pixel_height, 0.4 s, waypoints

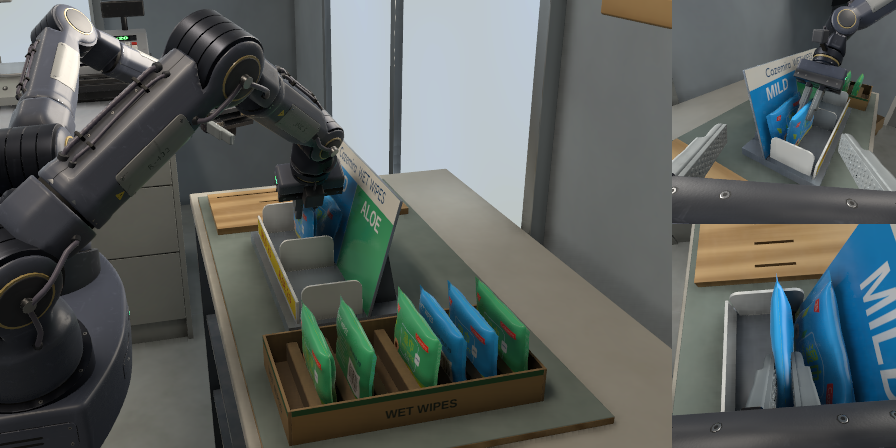R -64 501 1276, -12 81 58, 97 -3 25, 13. L -169 409 1470, 66 19 -72, -74 0 -68, 110. Base. Camera 611, -1 38 92, 100 2 0

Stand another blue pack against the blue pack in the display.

R304212105500500500510 L253131203 B500500500
